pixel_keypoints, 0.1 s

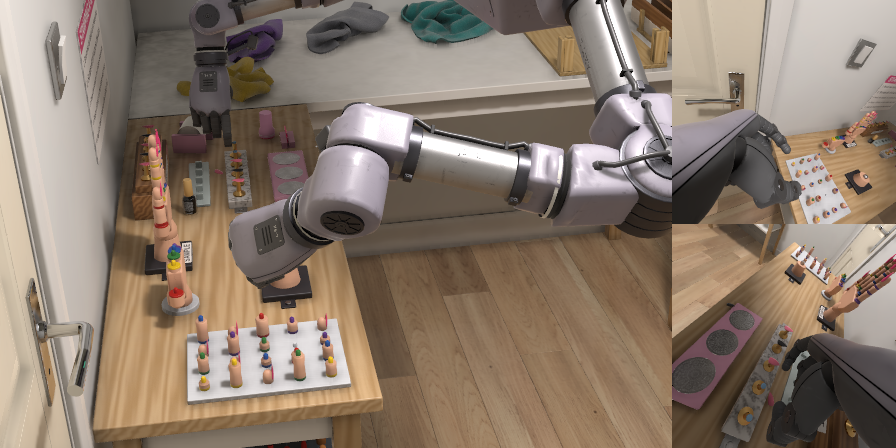R -216 -174 2179, 4 73 68, 2 68 -73, 27, tips 15 19 108, 24 80 113, 5 44 74, -11 40 66, -27 38 59. L -71 27 1308, 11 26 96, 98 -20 -6, 24, tips 15 -20 125, 23 -73 125, 5 -43 74, -11 -40 66, -27 -38 59. Base. Camera 949, -5 -88 -47

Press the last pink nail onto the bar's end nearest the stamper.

R374300512379345518380379518t499488510i500506506m500500500r500500500l500500500 L420493500454529500422539500t500500500i500500500m500500499r500500500l500500500 B500500500
